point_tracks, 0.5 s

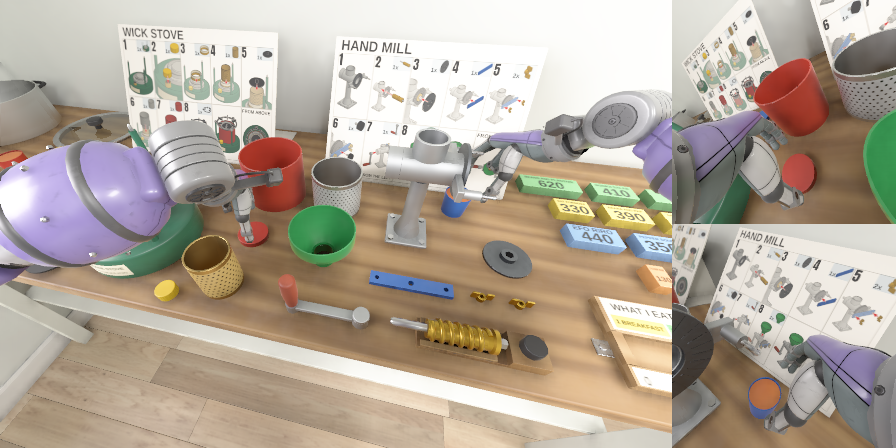R 280 -85 530, -35 65 67, -9 -74 67, 72, tips 15 4 124, 24 90 126, 7 90 125, -10 40 66. L -168 -9 501, 0 68 73, 27 70 -66, 71, tips 15 -4 124, 24 -90 126, 6 -90 125, -10 -40 66. Base. Head 3 47. Camera 1269, 0 -68 -73
0: (523.6, 127.1, 0.450)
1: (484.7, 195.8, 0.500)
2: (464.5, 167.1, 0.561)
3: (0.015, 0.004, 0.124)
4: (0.024, 0.090, 0.126)
5: (0.007, 0.090, 0.125)
6: (-0.010, 0.040, 0.066)
10: (227.6, 165.0, 0.413)
11: (247.7, 235.9, 0.471)
12: (245.4, 202.6, 0.530)
13: (0.015, -0.004, 0.124)
14: (0.024, -0.090, 0.126)
15: (0.006, -0.090, 0.125)
16: (-0.010, -0.040, 0.066)
base: (0.000, 0.000, 0.000)
head: (0.045, 0.825)

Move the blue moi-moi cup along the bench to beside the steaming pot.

0: (503.6, 143.9, 0.470)
1: (468.1, 208.4, 0.520)
2: (450.3, 179.3, 0.581)
3: (0.015, 0.003, 0.124)
4: (0.024, 0.091, 0.126)
5: (0.007, 0.091, 0.125)
10: (227.6, 165.0, 0.413)
11: (247.8, 235.9, 0.471)
12: (245.4, 202.6, 0.530)
16: (-0.010, -0.040, 0.065)
